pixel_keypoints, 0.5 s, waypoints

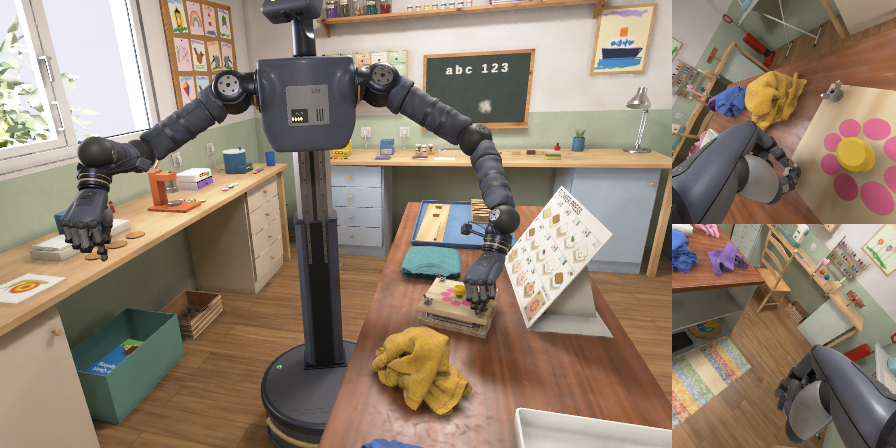R -486 65 878, 4 94 34, 6 33 -94, 0, tips 21 44 80, 17 48 125, 6 43 74, -10 40 66, -22 39 60. L 352 203 1028, 16 97 19, 80 -24 56, 2, tips 16 -34 124, 16 -59 125, 7 -44 68, -10 -41 61, -22 -40 55. Base. Camera 629, -5 -94 -34

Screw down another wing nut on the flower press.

R254462500t500500500i500500500m500500500r500499501l500500500 L639553487643615504641625491t501503500i500496500m500500502r500500502l501500500 B500500500
